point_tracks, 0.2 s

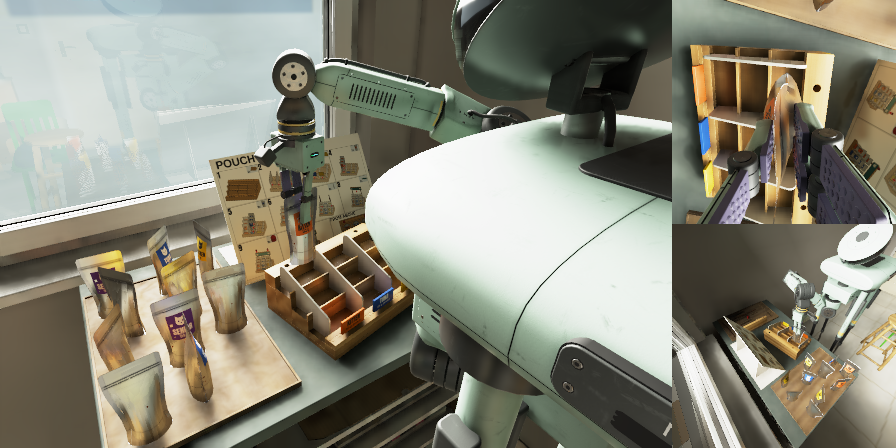R -67 -24 770, 0 88 47, -73 -32 60, 14. Base. Camera 585, 0 -88 -48
0: (296.6, 148.6, 0.713)
1: (305.6, 213.3, 0.760)
2: (293.2, 207.7, 0.780)
base: (0.000, 0.000, 0.000)

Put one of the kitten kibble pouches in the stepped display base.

0: (299.1, 153.4, 0.724)
1: (307.3, 216.7, 0.771)
2: (296.0, 211.1, 0.792)
